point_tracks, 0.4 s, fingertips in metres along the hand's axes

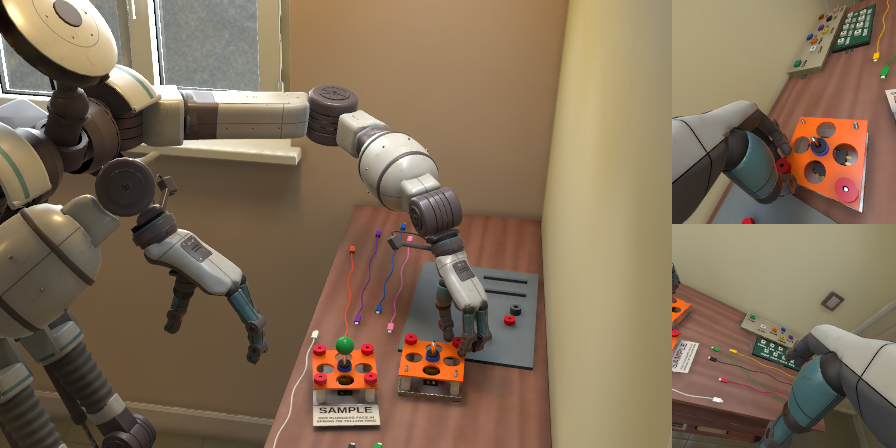R -178 161 1322, -1 89 45, 92 19 -35, 119, tips 21 -14 152, 30 130 154, 6 130 155. L 236 224 1757, -2 89 46, -57 -39 73, 29, tips 22 -34 153, 33 -85 154, 9 -82 154. Base. Camera 1059, 1 -89 -45
0: (209.1, 261.4, 1.268)
1: (172.9, 322.5, 1.347)
2: (255.6, 344.3, 1.298)
3 thumb: (0.021, -0.014, 0.152)
4 index: (0.030, 0.130, 0.154)
5 middle: (0.006, 0.130, 0.155)
10: (461.7, 285.4, 1.702)
11: (448.1, 332.4, 1.774)
12: (464.9, 344.5, 1.739)
13 thumb: (0.022, -0.034, 0.153)
14 index: (0.033, -0.085, 0.154)
15 middle: (0.009, -0.082, 0.154)
base: (0.000, 0.000, 0.000)

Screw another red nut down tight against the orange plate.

0: (209.4, 261.7, 1.268)
1: (173.2, 322.7, 1.346)
2: (255.9, 344.6, 1.297)
10: (462.0, 286.3, 1.702)
11: (445.1, 337.0, 1.763)
12: (468.9, 341.6, 1.751)
13 thumb: (0.022, -0.035, 0.153)
14 index: (0.033, -0.081, 0.155)
